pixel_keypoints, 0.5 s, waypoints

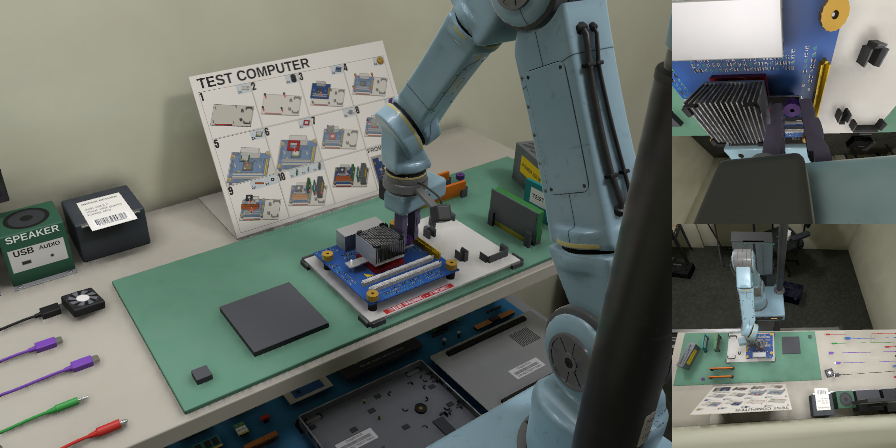R 110 19 1076, 2 86 50, 74 -35 57, 17. Base. Camera 625, -2 -86 -50

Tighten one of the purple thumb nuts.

R566414507556510520573514493
